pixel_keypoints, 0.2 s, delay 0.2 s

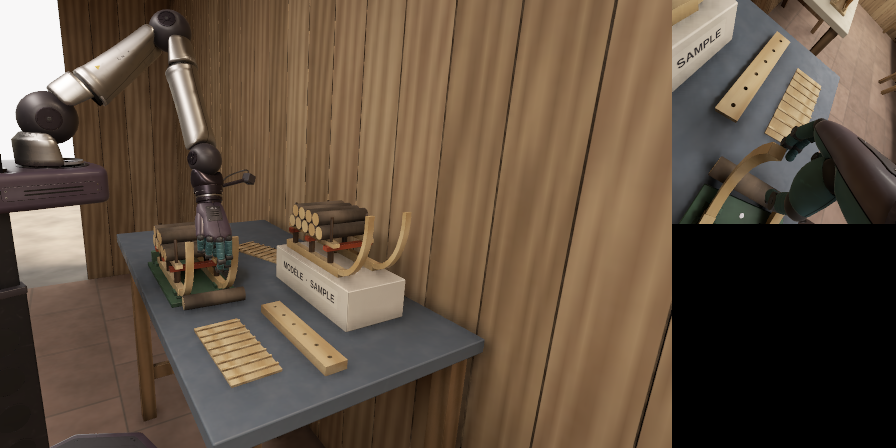R -280 84 979, -19 86 48, 45 51 -74, 44, tips 15 17 124, 24 76 126, 6 77 125, -10 40 66, -22 39 60. Base. Camera 465, 4 -97 -24

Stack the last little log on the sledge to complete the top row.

R384511523379561524386586520t500501500i500500500m500500500r500500500l500500500
